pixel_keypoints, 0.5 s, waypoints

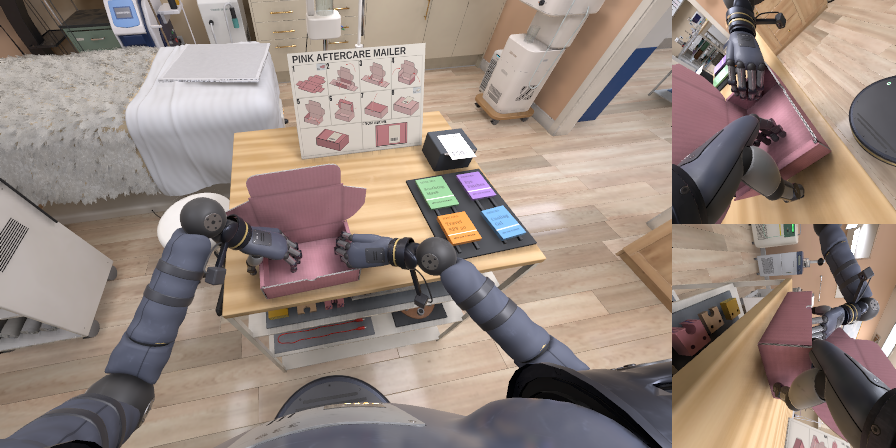R 35 61 672, -30 -17 94, -95 17 -27, 6, tips 16 37 123, 21 58 124, 5 58 124, -13 59 122, -27 60 109. L -148 106 640, -11 58 80, -98 9 -20, 78, tips 15 0 124, 21 -92 126, 4 -94 125, -13 -94 121, -28 -94 107. Base. Head -8 54. Camera 1482, 0 -59 -81

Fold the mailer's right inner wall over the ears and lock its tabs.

R533561528518535522506539518t500496500i500504500m500504500r500504500l500504500 L437530523416574512460568519t500500500i500499499m504491501r500501500l499500500 B500500500
